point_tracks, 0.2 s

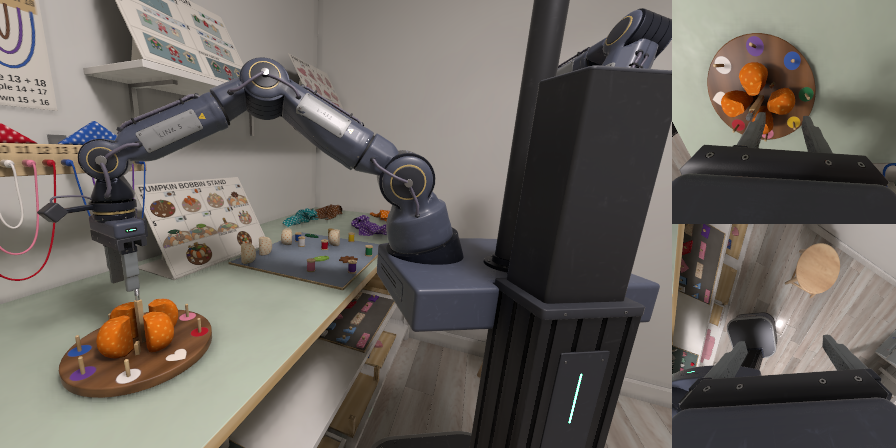R 672 -221 1040, -3 97 23, 99 0 12, 110. L -401 106 580, -3 97 23, -83 -15 53, 52. Base. Camera 378, 3 -97 -23
0: (539.0, 121.0, 1.012)
1: (515.0, 157.6, 1.032)
2: (550.1, 158.5, 1.047)
10: (114.5, 216.9, 0.552)
11: (114.8, 274.2, 0.599)
12: (132.5, 283.6, 0.560)
base: (0.000, 0.000, 0.000)

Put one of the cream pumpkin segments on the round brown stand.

0: (539.0, 121.0, 1.012)
1: (514.9, 157.5, 1.032)
2: (550.1, 158.5, 1.047)
10: (129.0, 192.5, 0.575)
11: (130.8, 249.1, 0.625)
12: (143.5, 257.6, 0.579)
